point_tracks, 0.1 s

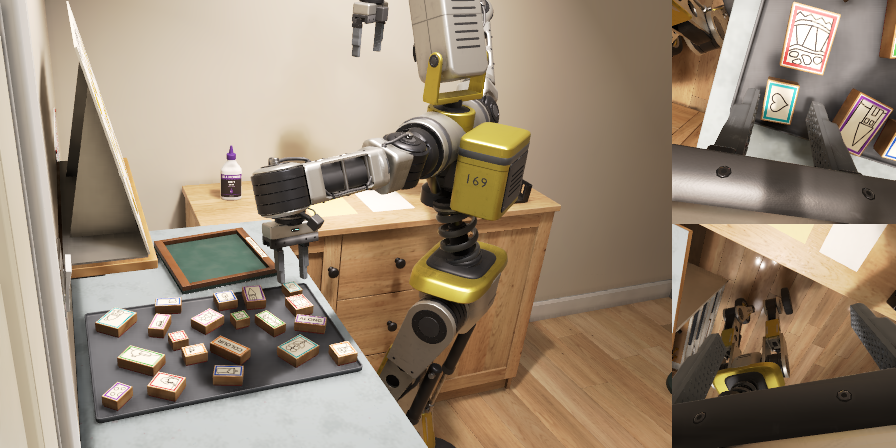R 83 -467 1739, -7 90 42, 50 -33 80, 110. L -94 110 1404, 3 97 26, -87 15 -48, 43. Base. Camera 756, 7 -90 -42
0: (370.3, 1.4, 1.688)
1: (354.2, 51.3, 1.687)
2: (377.0, 45.6, 1.791)
10: (288.8, 220.3, 1.373)
11: (278.2, 276.9, 1.389)
12: (304.2, 271.4, 1.419)
base: (0.000, 0.000, 0.000)

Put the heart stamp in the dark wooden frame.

0: (370.2, 1.4, 1.689)
1: (354.2, 51.3, 1.687)
2: (376.9, 45.6, 1.791)
10: (288.5, 220.6, 1.377)
11: (278.0, 277.0, 1.392)
12: (303.9, 271.5, 1.422)
